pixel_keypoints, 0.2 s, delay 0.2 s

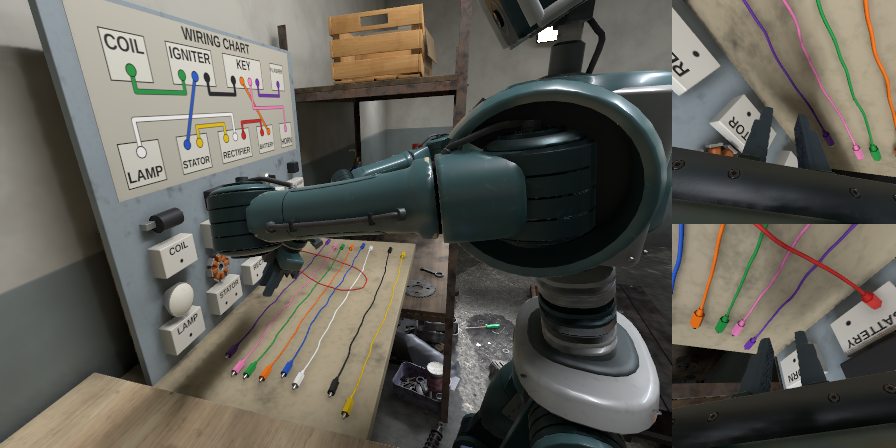R -39 25 1093, -30 68 67, -86 12 -50, 25. L -163 145 785, -46 81 35, 42 55 -72, 25. Base. Camera 471, -6 -94 -32

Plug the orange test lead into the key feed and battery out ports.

R501471510503506514490507525 L448543456433626422422609421 B500500500
